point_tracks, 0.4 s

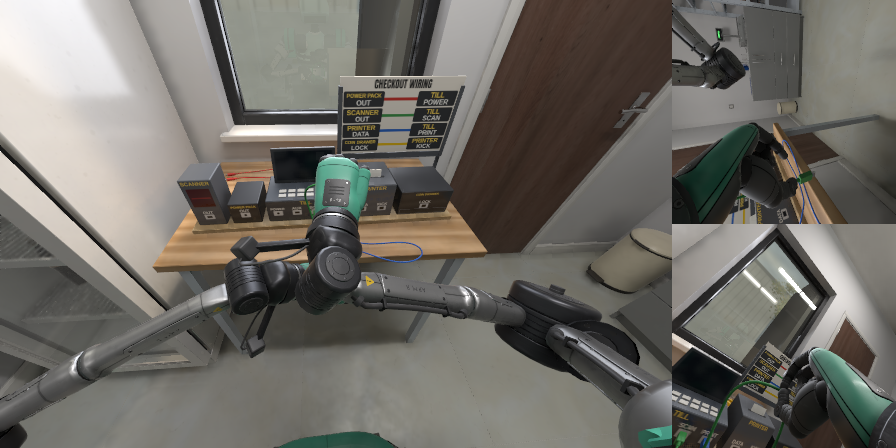R -1 -75 409, 9 -16 98, 7 -98 -17, 0, tips 18 39 107, 20 51 109, 7 45 63, -10 43 56, -22 42 51. L 8 121 490, 20 0 98, -96 -20 20, 17, tips 15 -25 124, 16 -70 126, 6 -44 74, -10 -40 66, -21 -40 59. Base. Head -6 34. Camera 1293, 1 -74 -67
0: (326.2, 180.3, 0.291)
1: (334.0, 187.5, 0.411)
2: (334.8, 176.4, 0.408)
3: (0.018, 0.039, 0.107)
4: (0.020, 0.051, 0.109)
5: (0.007, 0.045, 0.063)
6: (-0.010, 0.043, 0.056)
7: (-0.022, 0.042, 0.051)
10: (325.6, 296.0, 0.372)
11: (330.7, 276.4, 0.493)
12: (347.0, 280.6, 0.486)
13: (0.015, -0.025, 0.124)
14: (0.016, -0.070, 0.126)
15: (0.006, -0.044, 0.074)
16: (-0.010, -0.040, 0.066)
17: (-0.021, -0.040, 0.059)
base: (0.000, 0.000, 0.000)
head: (-0.100, 0.601)

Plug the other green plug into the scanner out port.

0: (326.1, 180.4, 0.292)
1: (333.9, 187.5, 0.411)
2: (334.7, 176.4, 0.408)
3: (0.018, 0.049, 0.101)
4: (0.021, 0.041, 0.101)
7: (-0.021, 0.041, 0.051)
10: (332.7, 299.0, 0.393)
11: (332.8, 278.6, 0.514)
12: (348.5, 282.6, 0.509)
14: (0.015, -0.070, 0.126)
15: (0.006, -0.044, 0.075)
